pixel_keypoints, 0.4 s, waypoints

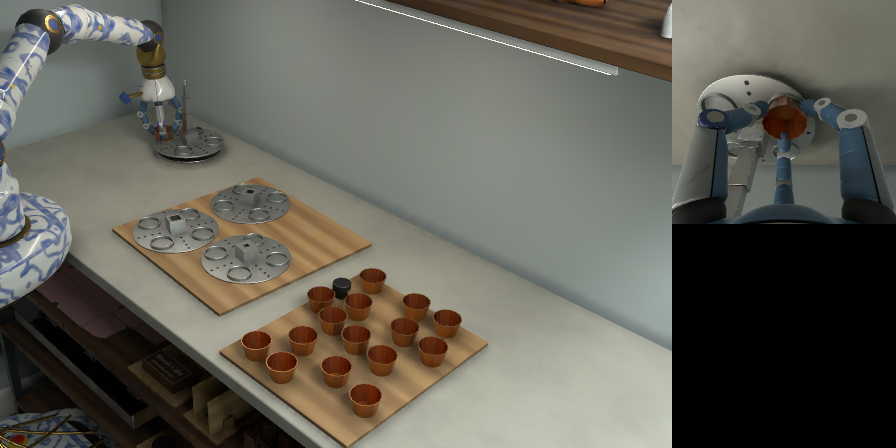R -447 -243 2097, 4 86 51, -19 -49 85, 42, tips 0 -28 146, 25 15 146, -26 15 146. Base. Camera 917, 4 -86 -50

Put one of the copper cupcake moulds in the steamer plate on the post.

R321294500328368497328351503t500491500i507504500m493504500 B500500500
